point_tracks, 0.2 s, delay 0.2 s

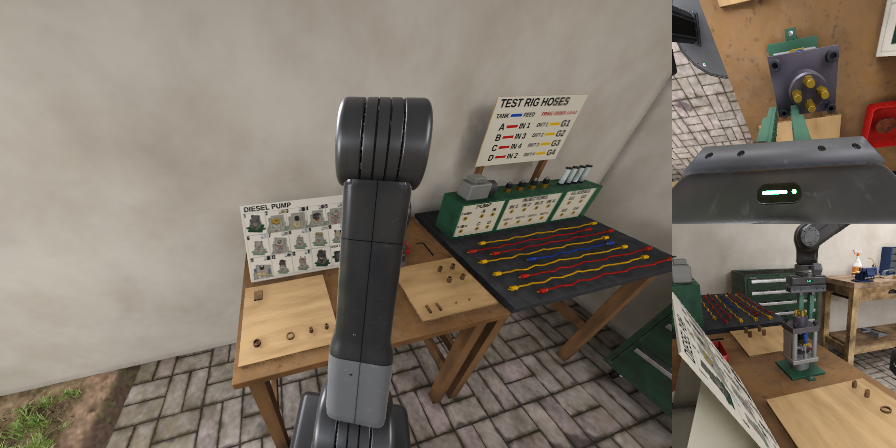R 160 156 744, 0 84 55, -17 -54 82, 19. Base. Camera 700, 0 -84 -55
0: (390.3, 242.2, 0.679)
1: (387.5, 276.4, 0.728)
2: (383.2, 267.8, 0.760)
base: (0.000, 0.000, 0.000)

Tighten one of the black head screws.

0: (390.1, 242.2, 0.679)
1: (390.7, 274.6, 0.735)
2: (379.6, 269.4, 0.754)
